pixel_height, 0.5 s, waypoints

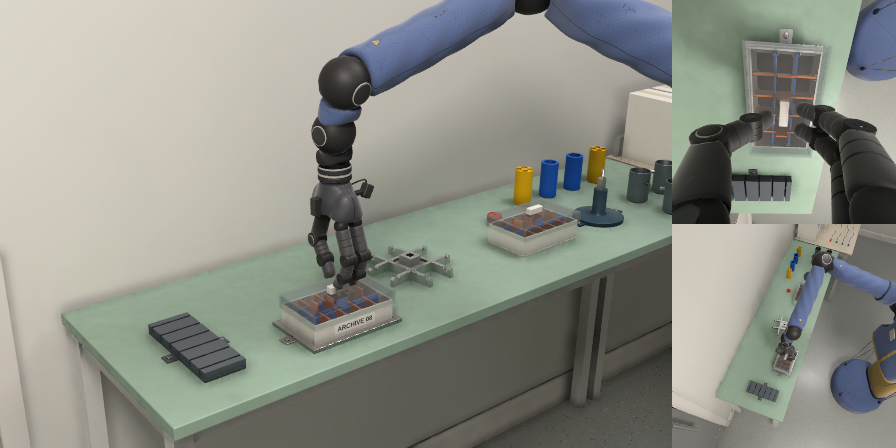R -2 688 1477, 2 100 -2, 59 -2 -81, 27, tips 0 -25 176, 15 25 178, -15 25 177. Base. Camera 794, 0 37 93, 100 1 0

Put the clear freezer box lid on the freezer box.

R366234184510500538508t500495501i500504500m500504501 B500500500
